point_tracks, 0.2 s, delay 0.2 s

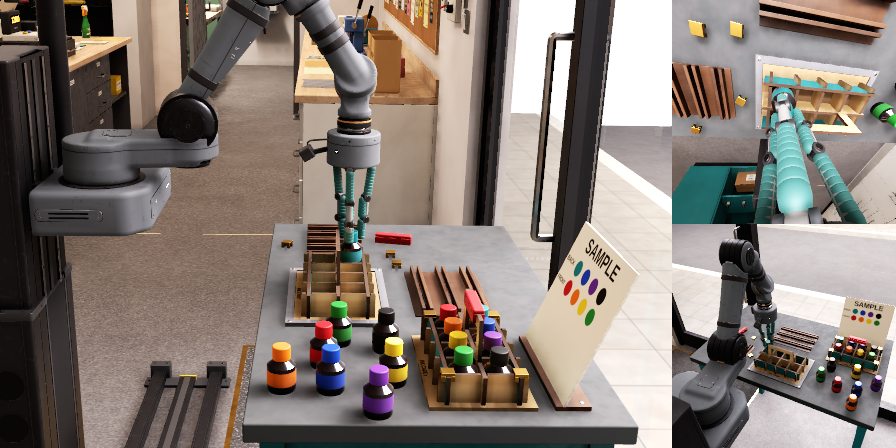R 29 17 1672, -2 95 30, 78 20 -59, 26. Base. Camera 620, 2 -95 -30
0: (351.7, 171.5, 1.637)
1: (340.7, 229.3, 1.686)
2: (359.3, 234.3, 1.659)
base: (0.000, 0.000, 0.000)

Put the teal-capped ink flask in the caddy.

0: (350.9, 186.7, 1.645)
1: (341.0, 244.1, 1.693)
2: (357.5, 248.7, 1.669)
